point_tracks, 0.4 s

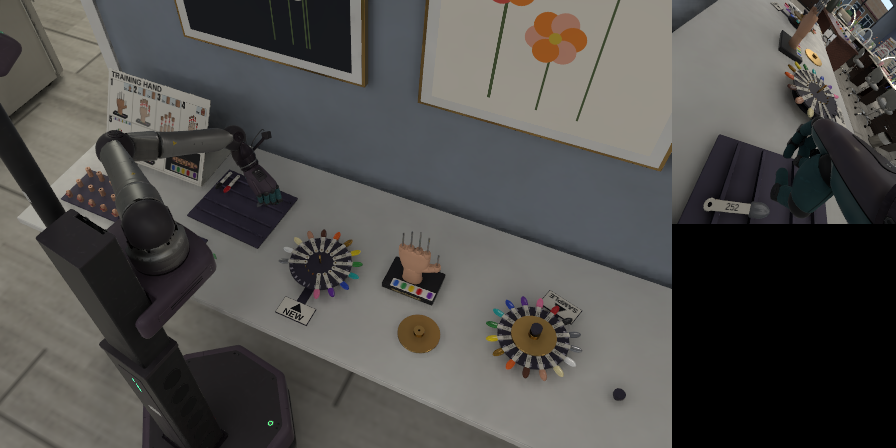R -208 -75 1926, 4 63 77, 70 53 -47, 6, tips 17 32 107, 18 63 108, 6 44 74, -10 40 66, -22 39 59. Base. Camera 1501, -4 -63 -78
0: (264.7, 173.2, 1.833)
1: (267.0, 197.3, 1.932)
2: (272.3, 201.5, 1.919)
3: (0.017, 0.032, 0.107)
4: (0.018, 0.063, 0.108)
5: (0.006, 0.044, 0.074)
6: (-0.010, 0.040, 0.066)
7: (-0.022, 0.039, 0.059)
base: (0.000, 0.000, 0.000)

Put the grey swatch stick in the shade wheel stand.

0: (260.1, 167.1, 1.895)
1: (261.9, 191.5, 1.992)
2: (268.4, 194.3, 1.983)
3: (0.017, 0.031, 0.107)
4: (0.018, 0.062, 0.108)
5: (0.006, 0.044, 0.073)
6: (-0.010, 0.040, 0.065)
